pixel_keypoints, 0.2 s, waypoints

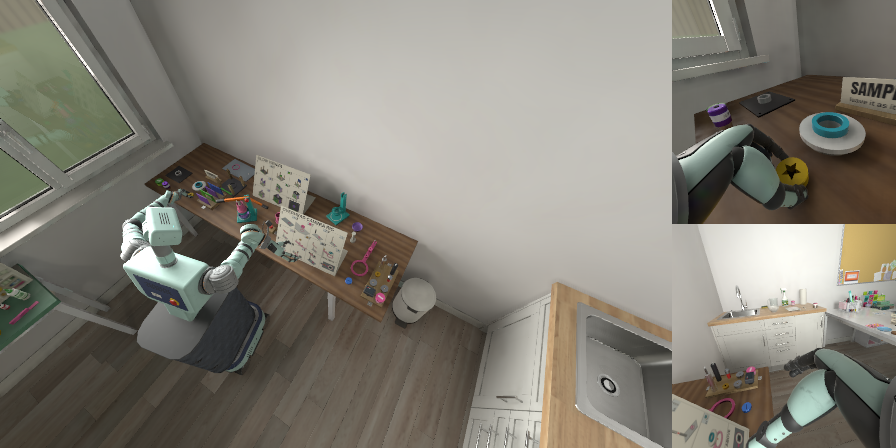R -206 121 1157, 65 9 76, 47 73 -49, 81, tips 13 -10 103, 18 89 104, 3 90 105. L -1058 -212 1794, 41 16 90, 67 61 -42, 22, tips 13 -14 104, 13 -62 105, 6 -37 56. Base. Camera 1370, 2 -58 -82

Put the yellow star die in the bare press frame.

R434537500451525500459550500 L337446494355454497353452492t501488498i501512498m500500498
